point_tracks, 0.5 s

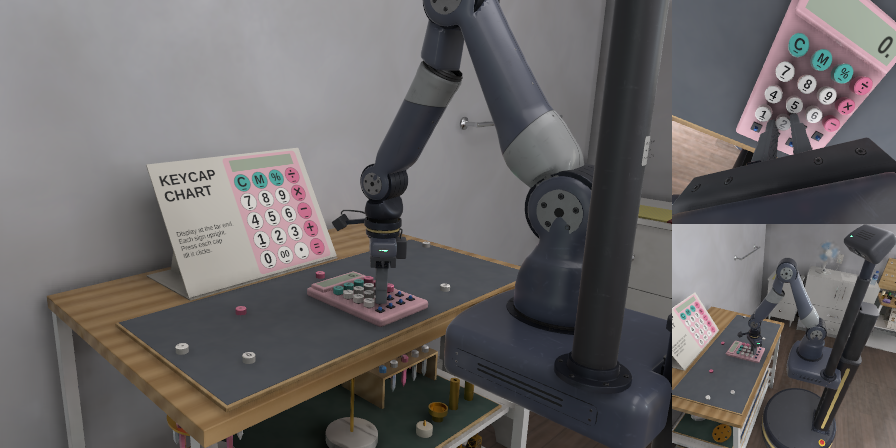R 87 136 1149, -1 97 26, 4 -26 96, 20. Base. Camera 474, 1 -97 -26
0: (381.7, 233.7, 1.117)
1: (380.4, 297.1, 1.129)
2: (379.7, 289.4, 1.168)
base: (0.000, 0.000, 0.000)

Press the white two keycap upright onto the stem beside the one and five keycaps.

0: (381.8, 237.6, 1.120)
1: (380.1, 298.8, 1.142)
2: (379.7, 294.8, 1.161)
